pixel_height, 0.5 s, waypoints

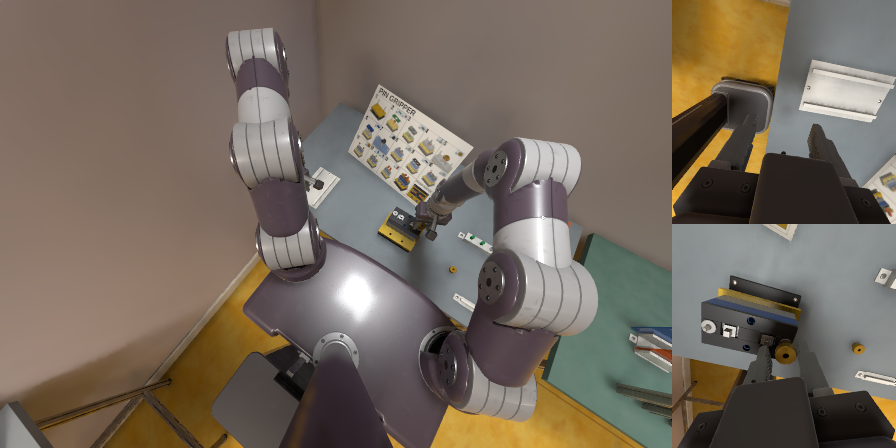R 293 765 310, 0 100 0, 99 0 -16, 34. L -131 765 426, 0 100 1, 57 -1 82, 66. Base. Camera 913, 0 92 38, 100 0 0

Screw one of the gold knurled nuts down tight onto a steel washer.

R421224148500376499500 L298194149500500500500 B500500500
